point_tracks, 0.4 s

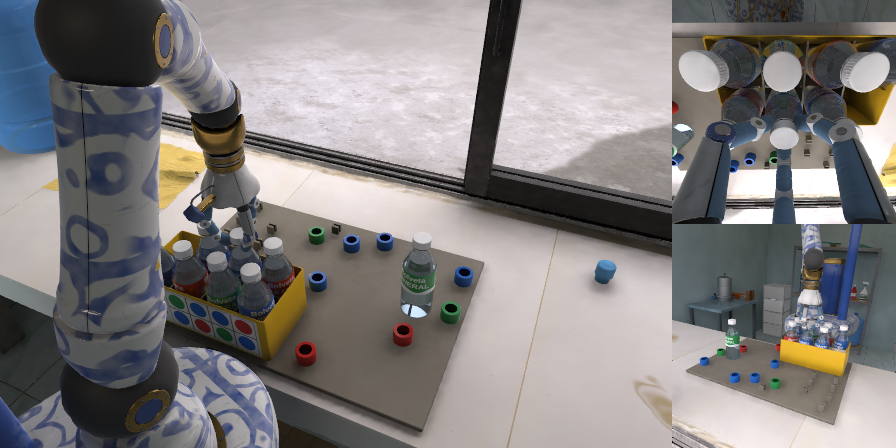R -163 23 891, 2 77 64, -56 -52 64, 25, tips 0 -21 146, 18 11 147, -17 10 146. Base. Camera 748, -3 -78 -63
0: (227.7, 178.1, 0.814)
1: (244.6, 243.7, 0.876)
2: (232.8, 229.5, 0.905)
3: (0.000, -0.021, 0.146)
4: (0.018, 0.011, 0.147)
5: (-0.017, 0.010, 0.146)
base: (0.000, 0.000, 0.000)

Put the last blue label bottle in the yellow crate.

0: (226.5, 169.4, 0.804)
1: (244.5, 237.5, 0.864)
2: (230.9, 221.5, 0.897)
3: (0.000, -0.025, 0.146)
4: (0.021, 0.013, 0.147)
5: (-0.020, 0.012, 0.147)
